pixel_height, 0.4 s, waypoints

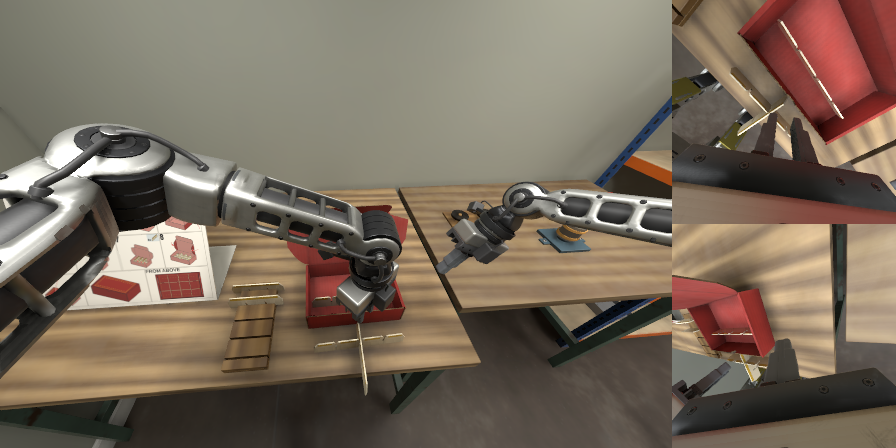R 251 425 321, -47 88 -4, 88 47 8, 0. L 55 432 219, 0 100 0, 71 0 70, 20. Base. Head -6 42. Camera 535, 0 67 74, 100 0 0

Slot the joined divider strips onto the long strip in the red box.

R442266111 L363331100500563501500 B500500500 E504498
